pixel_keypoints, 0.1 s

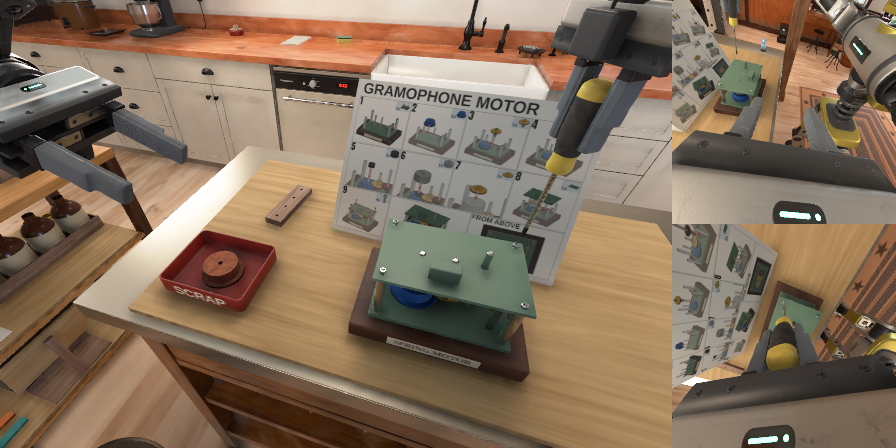R 261 -98 338, 2 75 66, 28 63 -73, 29. L -170 -52 284, 89 46 1, -32 62 -72, 59. Base. Head 18 41. Camera 461, 0 -75 -66

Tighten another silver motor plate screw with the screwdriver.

R807159510722351496756371523 L195322500 B500500500
